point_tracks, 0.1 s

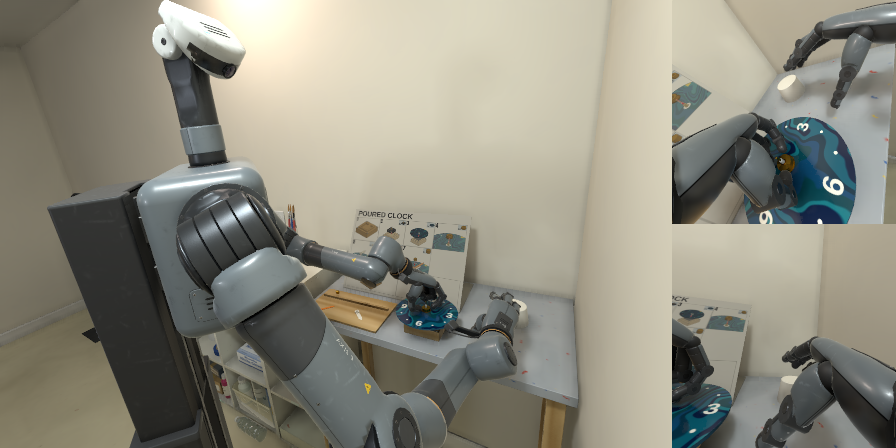R 386 234 829, 13 32 94, 64 -75 16, 96, tips 17 -13 122, 29 104 124, 6 107 125, -18 107 121. L 256 242 916, 12 95 28, -94 20 -28, 14, tips 17 -25 108, 26 -67 109, 6 -44 75, -13 -40 67. Base. Camera 592, -11 -95 -30
0: (500.9, 311.1, 0.716)
1: (471.6, 331.8, 0.820)
2: (497.2, 296.1, 0.838)
3: (0.017, -0.013, 0.122)
4: (0.029, 0.104, 0.124)
5: (0.006, 0.107, 0.125)
6: (-0.018, 0.107, 0.121)
10: (423.1, 269.5, 0.883)
11: (419.6, 309.5, 0.911)
12: (430.0, 306.3, 0.921)
13: (0.017, -0.025, 0.108)
14: (0.026, -0.067, 0.109)
15: (0.006, -0.044, 0.075)
16: (-0.013, -0.040, 0.067)
base: (0.000, 0.000, 0.000)

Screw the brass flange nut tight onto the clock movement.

0: (501.0, 311.3, 0.716)
1: (471.6, 331.9, 0.820)
2: (497.2, 296.3, 0.838)
4: (0.029, 0.106, 0.124)
10: (422.7, 269.8, 0.881)
11: (421.6, 310.7, 0.905)
12: (427.3, 305.2, 0.928)
13: (0.018, -0.026, 0.108)
14: (0.026, -0.066, 0.109)
